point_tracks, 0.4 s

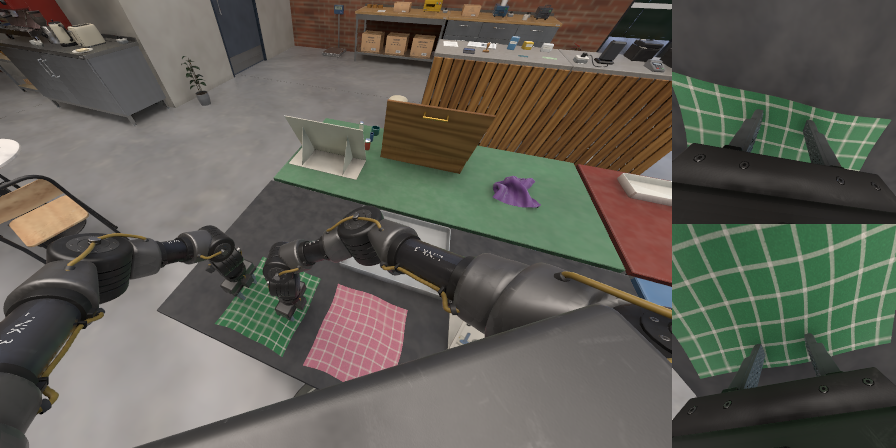R -138 293 773, 0 64 77, 38 -71 59, 57. L -322 237 819, 0 64 77, 39 -71 59, 57. Base. Head -14 50. Camera 796, 0 -64 -77
0: (289.3, 294.5, 0.680)
1: (289.3, 318.8, 0.750)
2: (300.1, 298.0, 0.795)
10: (235.6, 272.5, 0.727)
11: (253.3, 278.8, 0.842)
12: (240.2, 297.4, 0.797)
base: (0.000, 0.000, 0.000)
head: (-0.249, 0.880)

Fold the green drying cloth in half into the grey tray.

0: (289.8, 294.9, 0.681)
1: (291.0, 316.5, 0.757)
2: (299.2, 300.8, 0.791)
10: (235.7, 272.8, 0.730)
11: (251.8, 281.1, 0.839)
12: (241.8, 295.3, 0.805)
head: (-0.249, 0.882)
